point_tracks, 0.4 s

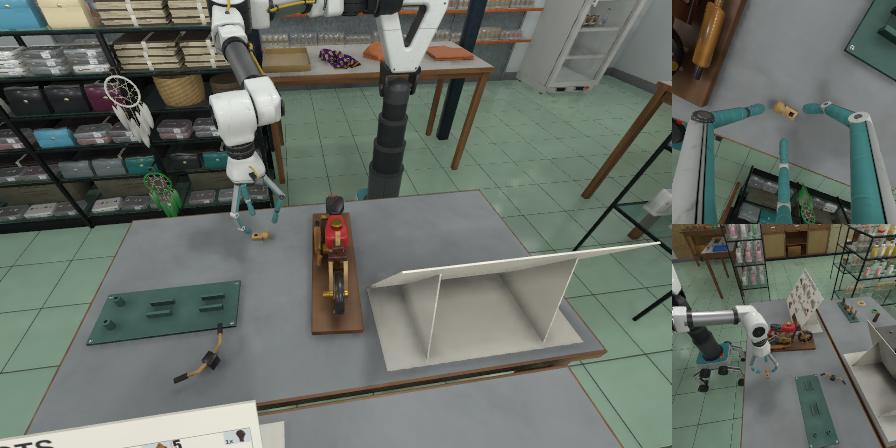R -205 -9 791, 0 72 70, -100 5 -5, 66, tips 0 -40 199, 34 20 200, -34 19 200. Base. Camera 1411, 0 -72 -69
0: (248.4, 182.7, 0.708)
1: (273.8, 218.7, 0.794)
2: (241.1, 220.2, 0.789)
3: (0.000, -0.040, 0.199)
4: (0.034, 0.020, 0.200)
5: (-0.034, 0.019, 0.200)
base: (0.000, 0.000, 0.000)

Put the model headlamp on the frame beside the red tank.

0: (251.8, 197.5, 0.738)
1: (275.8, 231.0, 0.823)
2: (244.2, 232.2, 0.819)
3: (0.000, -0.039, 0.200)
